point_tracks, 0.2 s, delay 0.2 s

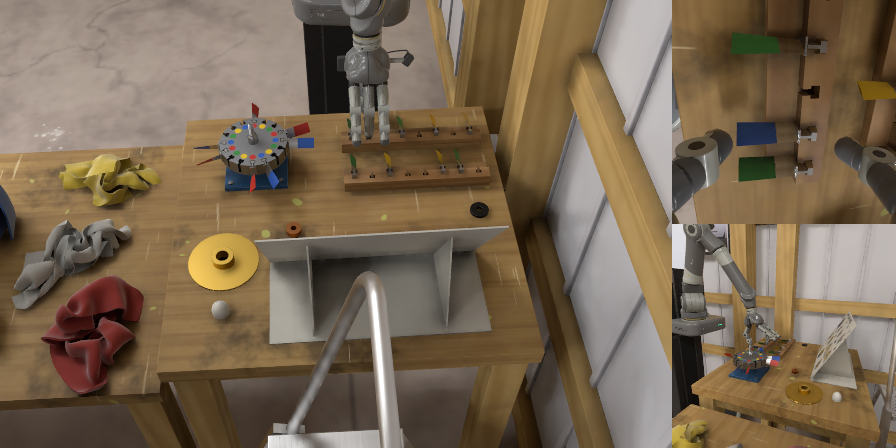R 72 -244 1691, 3 80 61, 3 60 -80, 83, tips 0 -54 176, 30 125 157, 0 52 178, -30 124 157. Base. Camera 1217, -3 -63 -77
0: (366.0, 68.2, 1.619)
1: (365.0, 105.7, 1.732)
2: (367.8, 127.7, 1.650)
3: (0.000, -0.054, 0.176)
4: (0.030, 0.125, 0.157)
5: (0.000, 0.052, 0.178)
6: (-0.030, 0.124, 0.157)
base: (0.000, 0.000, 0.000)

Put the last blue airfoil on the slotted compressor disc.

0: (366.0, 75.5, 1.635)
1: (365.2, 113.3, 1.744)
2: (367.3, 133.1, 1.671)
3: (0.000, -0.048, 0.176)
4: (0.030, 0.125, 0.156)
5: (0.000, 0.046, 0.178)
6: (-0.030, 0.125, 0.157)
